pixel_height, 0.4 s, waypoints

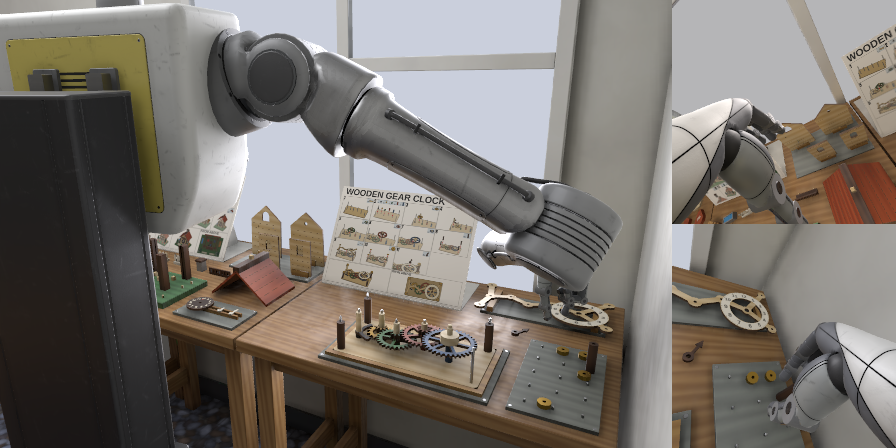R 439 482 958, -1 100 1, 93 1 37, 17, tips 15 28 134, 16 74 135, 7 47 80, -11 44 71. L -284 236 1385, 0 100 0, -33 0 -94, 104, tips 9 10 133, 25 -112 135, 6 -113 135, -11 -113 131. Base. Camera 607, -1 29 96, 100 2 0

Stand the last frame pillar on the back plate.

R594320115499546499499t500500500i499499500m500500500r500500500 L231160370500500500500 B500500500
